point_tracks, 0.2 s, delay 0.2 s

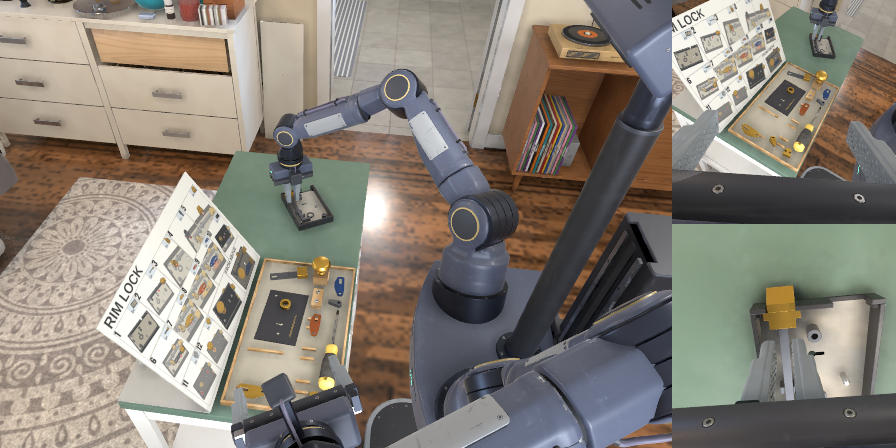R -125 -79 1403, -2 72 69, 91 -27 31, 13. L -58 195 598, -23 -22 95, 94 -29 17, 110. Base. Camera 948, 3 -72 -69
0: (289.8, 162.1, 1.320)
1: (286.0, 197.1, 1.398)
2: (296.9, 194.2, 1.408)
10: (305.1, 446.2, 0.485)
11: (337.7, 364.5, 0.609)
12: (236.1, 400.5, 0.587)
base: (0.000, 0.000, 0.000)

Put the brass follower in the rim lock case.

0: (290.2, 166.0, 1.240)
1: (284.8, 203.6, 1.315)
2: (296.5, 201.1, 1.325)
10: (305.5, 446.5, 0.485)
11: (338.0, 364.7, 0.609)
12: (236.3, 400.7, 0.587)
